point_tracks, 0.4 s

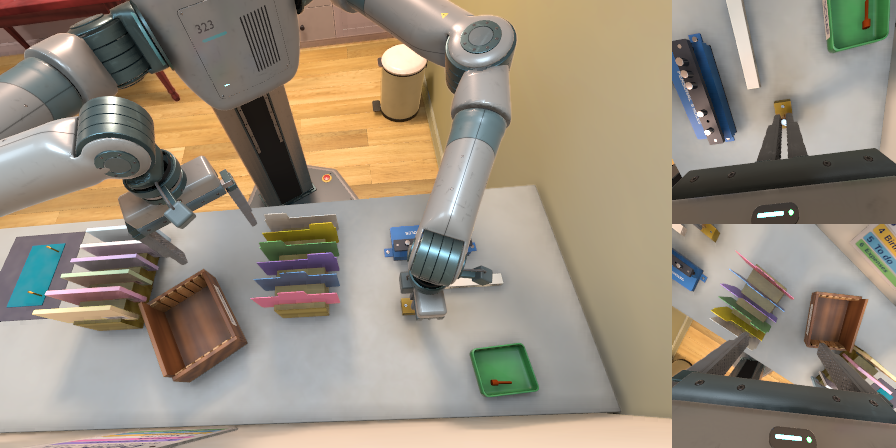R -217 23 594, 10 46 88, -85 49 -16, 128. L 176 168 719, 10 46 88, 3 89 -46, 10. Base. Camera 789, -10 -46 -88
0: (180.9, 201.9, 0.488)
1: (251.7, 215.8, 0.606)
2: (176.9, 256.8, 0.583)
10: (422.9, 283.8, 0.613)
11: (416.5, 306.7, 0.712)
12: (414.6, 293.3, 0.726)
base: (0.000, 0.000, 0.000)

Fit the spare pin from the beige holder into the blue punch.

0: (180.9, 201.6, 0.488)
1: (251.6, 215.7, 0.606)
2: (176.9, 256.7, 0.583)
10: (426.9, 260.8, 0.574)
11: (419.2, 286.3, 0.675)
12: (417.7, 276.8, 0.684)
